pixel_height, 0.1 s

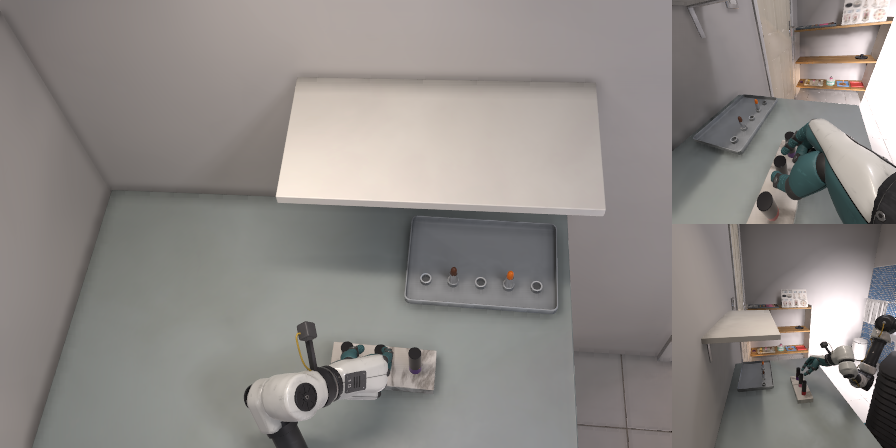R -64 1310 542, 7 75 66, 99 0 -10, 15, tips 15 28 124, 14 73 127, 6 44 74, -9 40 66, -21 39 59. Base. Camera 1438, -8 85 52, 100 10 0

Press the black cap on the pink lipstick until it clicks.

R369350130500500500497t500499501i501493498m500500500r500500500l500500500 B500500500
